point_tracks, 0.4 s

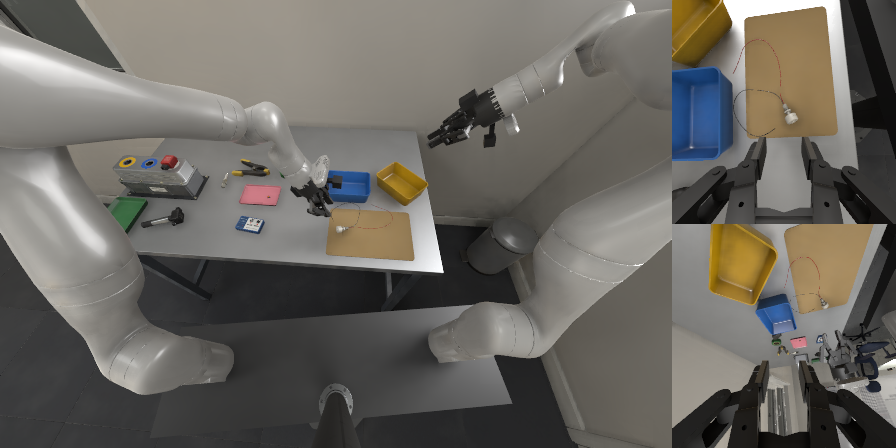R 275 -236 613, -66 28 70, -32 74 -59, 34. L -29 -57 698, 41 47 78, -13 88 -46, 40. Camera 693, 0 -55 -83
0: (484.9, 108.6, 0.529)
1: (436.1, 131.7, 0.629)
2: (435.1, 141.8, 0.597)
10: (306.1, 181.0, 0.604)
11: (324.2, 213.0, 0.684)
12: (327.1, 196.8, 0.711)

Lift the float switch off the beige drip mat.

0: (475.0, 99.1, 0.525)
1: (422.7, 120.6, 0.608)
2: (425.4, 132.8, 0.579)
10: (310.8, 192.9, 0.624)
11: (332.6, 219.2, 0.705)
12: (329.9, 203.7, 0.735)
